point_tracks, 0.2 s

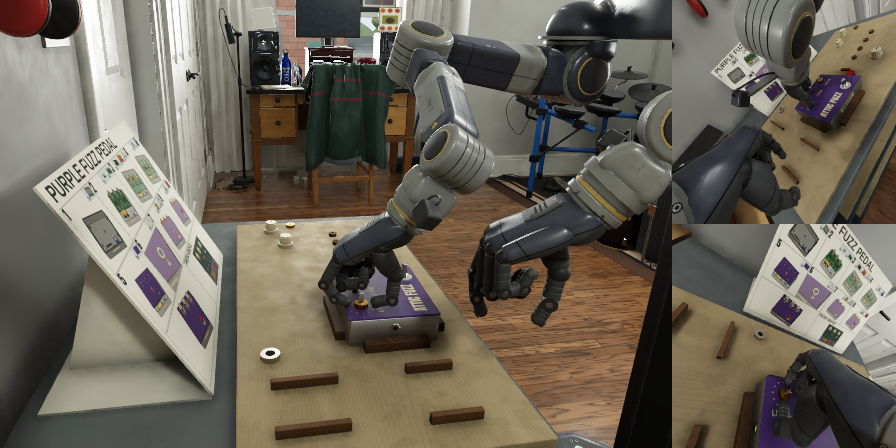R 34 115 709, 1 94 34, -98 -6 21, 13, tips 13 27 107, 18 67 108, 7 44 67, -10 41 59, -22 40 53. L 186 91 559, -3 94 35, 97 12 -23, 28, tips 15 -17 124, 15 -76 125, 6 -43 74, -10 -40 66, -21 -39 59. Base. Camera 405, 1 -94 -34
0: (360.6, 224.5, 0.668)
1: (372.3, 308.5, 0.706)
2: (348.4, 306.2, 0.713)
3: (0.013, 0.027, 0.107)
4: (0.018, 0.067, 0.108)
5: (0.007, 0.044, 0.067)
6: (-0.010, 0.041, 0.059)
7: (-0.022, 0.040, 0.053)
10: (526.8, 201.7, 0.517)
11: (532.1, 311.5, 0.553)
12: (485.9, 304.7, 0.564)
13: (0.015, -0.017, 0.124)
14: (0.015, -0.076, 0.125)
15: (0.006, -0.043, 0.074)
16: (-0.010, -0.040, 0.066)
17: (-0.021, -0.039, 0.059)
base: (0.000, 0.000, 0.000)

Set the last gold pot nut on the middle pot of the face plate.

0: (361.1, 223.1, 0.669)
1: (372.7, 307.0, 0.707)
2: (348.8, 304.7, 0.714)
3: (0.015, 0.027, 0.107)
5: (0.006, 0.044, 0.073)
6: (-0.010, 0.041, 0.064)
7: (-0.022, 0.040, 0.055)
10: (526.9, 201.6, 0.517)
11: (532.2, 311.5, 0.553)
12: (486.1, 304.7, 0.564)
13: (0.015, -0.018, 0.124)
15: (0.006, -0.043, 0.075)
